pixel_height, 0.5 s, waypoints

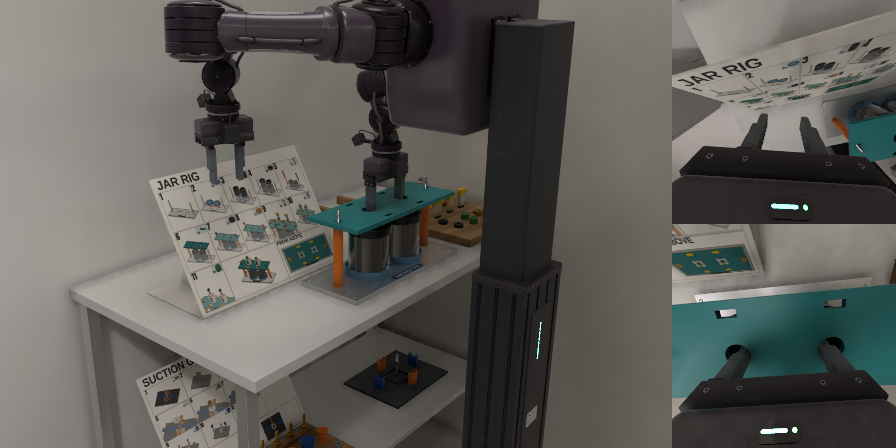R 113 521 1608, 0 100 0, 65 0 76, 91. L -226 409 1471, 0 100 1, 87 -1 49, 46. Base. Camera 653, 0 33 94, 100 0 0

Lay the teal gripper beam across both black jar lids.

R384207130500500500514 L226175243500500500500 B500500500
